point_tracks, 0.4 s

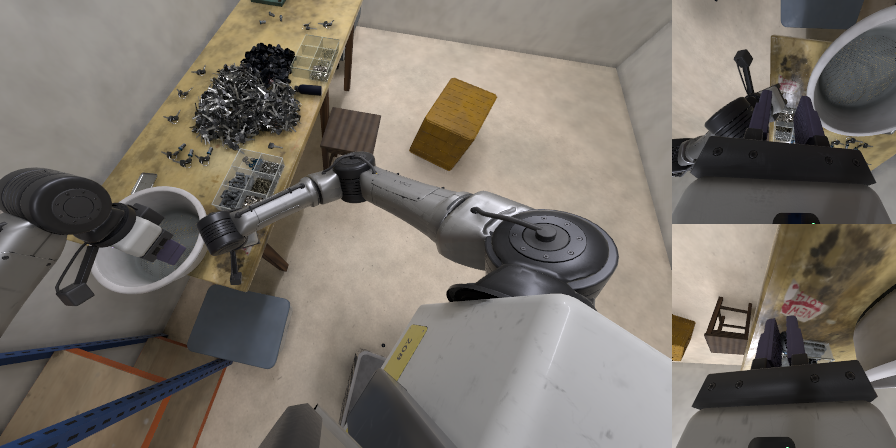R -256 47 639, -10 16 98, -95 27 -14, 11. L -325 51 430, 11 46 88, -93 -27 25, 30. Camera 1422, 0 -36 -93
0: (229.8, 235.0, 0.521)
1: (250.6, 238.1, 0.641)
2: (239.8, 241.0, 0.637)
10: (101.3, 220.1, 0.324)
11: (156.1, 245.7, 0.436)
12: (175.3, 253.6, 0.423)

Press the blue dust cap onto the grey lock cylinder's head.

0: (234.4, 225.8, 0.557)
1: (254.7, 238.9, 0.670)
2: (247.8, 240.1, 0.669)
10: (98.1, 223.3, 0.317)
11: (153.4, 247.3, 0.430)
12: (173.5, 255.4, 0.419)
